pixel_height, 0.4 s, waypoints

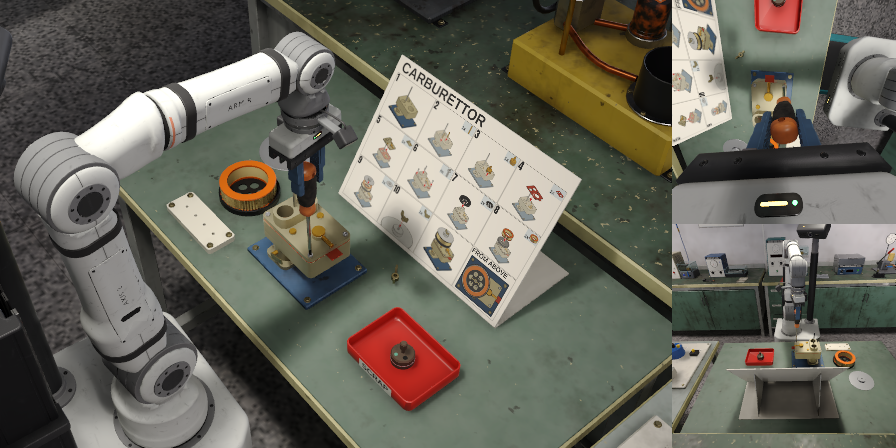R -48 1014 1035, 0 100 -1, -67 -1 -74, 32. Base. Camera 1292, 0 73 68, 100 0 0

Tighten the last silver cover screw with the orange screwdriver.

R306180276500613500468 B501500500
